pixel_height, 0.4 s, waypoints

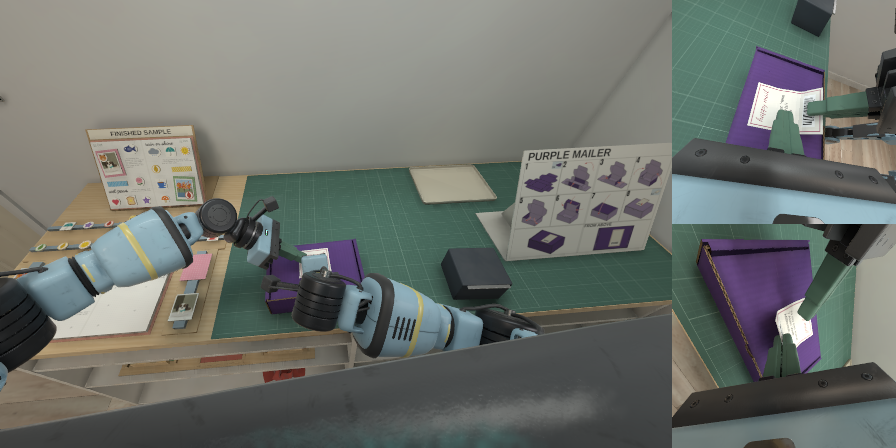R -47 528 321, -10 74 66, -10 -67 74, 0. L -84 521 366, 75 66 2, 12 -11 -99, 0. Base. Camera 630, 0 74 67, 100 0 0

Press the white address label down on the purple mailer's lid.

R314274101497500500501 L303259096500500500501 B500500500
